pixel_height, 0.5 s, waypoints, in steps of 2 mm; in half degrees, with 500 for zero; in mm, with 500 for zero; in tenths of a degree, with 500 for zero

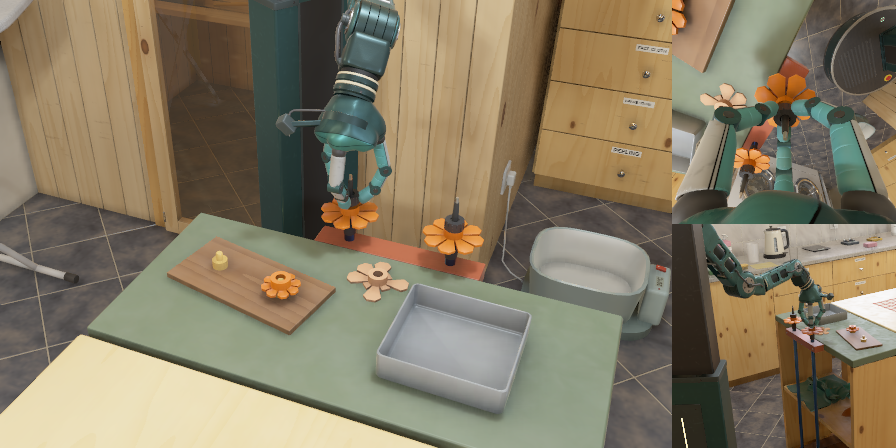R 24 616 969, 0 100 0, 41 0 91, 20, tips 0 -16 152, 16 9 151, -17 10 151. Base. Camera 1576, 0 57 82, 100 -1 0

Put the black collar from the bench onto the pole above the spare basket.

R349194479501607500485t500519489i471489482m530486480 B500500500
